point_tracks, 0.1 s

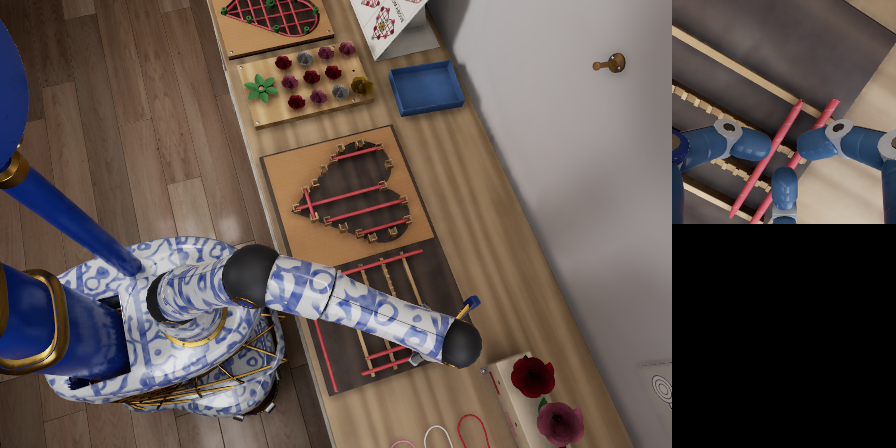R 192 230 1002, 2 18 98, 29 94 -18, 21, tips 0 -18 132, 16 9 133, -16 10 132. Base. Camera 1092, 6 -34 -94
0: (440.1, 338.2, 0.884)
1: (425.7, 325.6, 1.006)
2: (432.3, 345.1, 0.998)
3: (0.000, -0.018, 0.132)
4: (0.016, 0.009, 0.133)
5: (-0.016, 0.010, 0.132)
base: (0.000, 0.000, 0.000)

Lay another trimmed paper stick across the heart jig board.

0: (454.9, 366.2, 0.889)
1: (430.5, 343.5, 1.008)
2: (436.0, 362.7, 1.007)
